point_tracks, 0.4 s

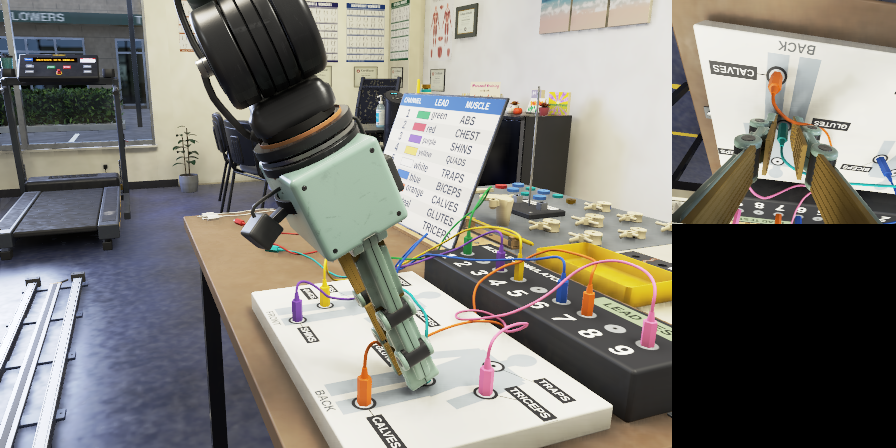R 75 136 578, 40 84 37, -34 -24 91, 21. Base. Camera 1117, 0 -97 -25
0: (363.0, 260.8, 0.533)
1: (417.1, 364.8, 0.559)
2: (399.0, 346.8, 0.596)
base: (0.000, 0.000, 0.000)

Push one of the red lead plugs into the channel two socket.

0: (351.6, 236.6, 0.523)
1: (407.3, 343.8, 0.549)
2: (389.5, 326.8, 0.586)
